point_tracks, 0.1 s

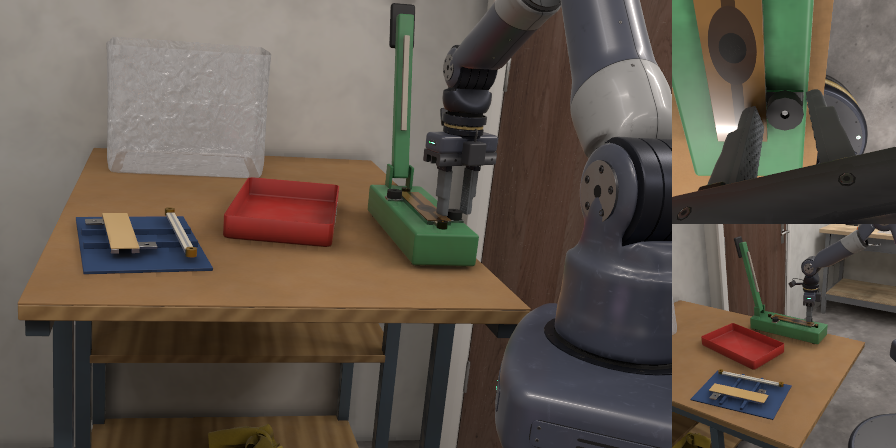R 193 -30 1379, -7 96 26, 88 -6 46, 36. Base. Camera 402, 8 -96 -26
0: (461.8, 132.0, 1.348)
1: (439.3, 205.7, 1.367)
2: (467.2, 204.0, 1.392)
base: (0.000, 0.000, 0.000)

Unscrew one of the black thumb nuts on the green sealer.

0: (462.4, 132.4, 1.348)
1: (449.0, 205.5, 1.375)
2: (459.0, 204.9, 1.384)
